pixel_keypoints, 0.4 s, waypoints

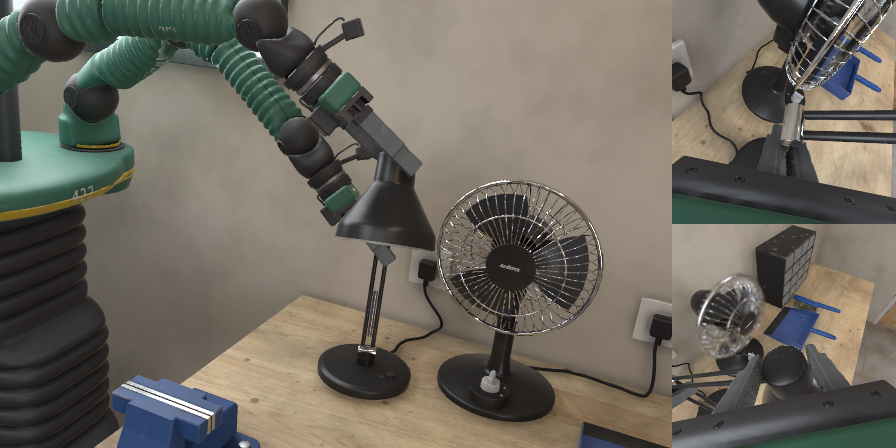R 89 -80 895, 71 67 20, 21 8 -98, 58. L 89 58 1168, 60 80 2, -12 11 -99, 8. Base. Camera 635, 9 -95 -31

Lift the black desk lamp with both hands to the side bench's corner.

R499317501555412496569411505 L507468503548549505548548498 B500500500
